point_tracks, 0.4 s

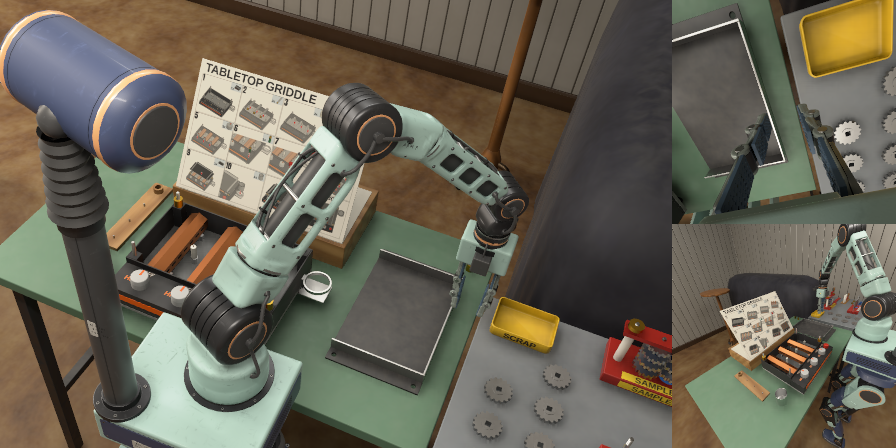R 266 153 1464, -9 72 69, 92 33 -23, 40. Base. Camera 1241, 8 -71 -70
0: (482.2, 258.6, 1.382)
1: (454.3, 294.8, 1.471)
2: (483.3, 305.4, 1.458)
base: (0.000, 0.000, 0.000)

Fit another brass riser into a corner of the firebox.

0: (486.8, 227.7, 1.489)
1: (461.0, 262.9, 1.579)
2: (488.0, 272.4, 1.565)
